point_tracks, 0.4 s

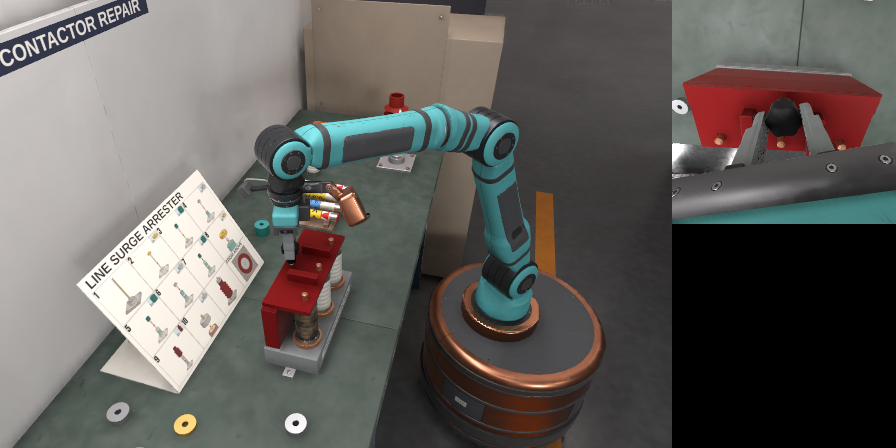R -96 48 1043, 1 80 59, 0 -59 80, 36. Camera 878, -1 -80 -60
0: (285.5, 198.5, 0.971)
1: (288.5, 254.7, 1.020)
2: (290.4, 237.7, 1.066)

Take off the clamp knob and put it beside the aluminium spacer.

0: (285.2, 197.2, 0.969)
1: (289.4, 247.8, 1.033)
2: (289.2, 241.8, 1.049)
